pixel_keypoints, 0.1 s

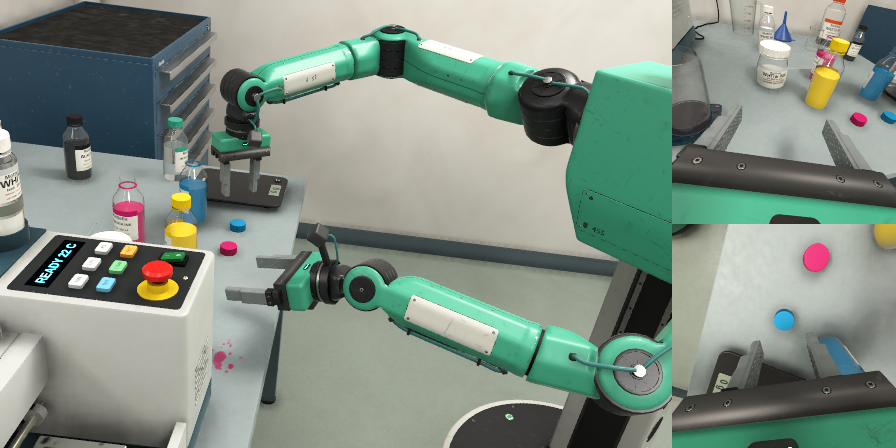R -202 -76 1288, -11 88 47, -83 18 -53, 52. L -141 87 1004, -93 -2 36, 34 -41 85, 97. Camera 650, 11 -88 -46

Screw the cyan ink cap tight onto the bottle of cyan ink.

R404385510417460509387468510 L480583500430552502395605498
